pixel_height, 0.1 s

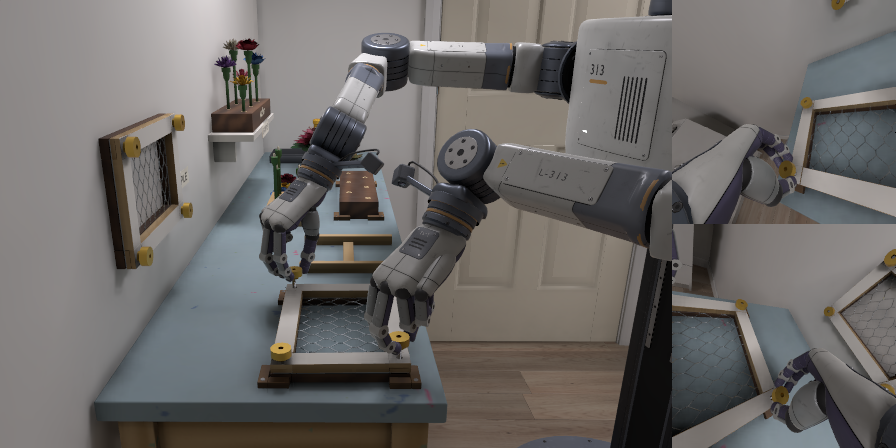R -67 342 797, 1 100 0, -77 1 -63, 18, tips 14 28 124, 24 61 125, 6 62 125, -10 43 56, -22 42 51. L 75 343 593, 0 100 0, 77 0 63, 17, tips 15 -31 124, 24 -63 125, 5 -63 125, -10 -42 56, -22 -42 51. Base. Camera 399, 0 32 95, 100 0 0

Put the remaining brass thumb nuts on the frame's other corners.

R293270054500500500485t500512497i499494498m500494497r500500500l500500500 L399337053500500500485t502484495i499507498m500508497r500500500l501501500 B500500500
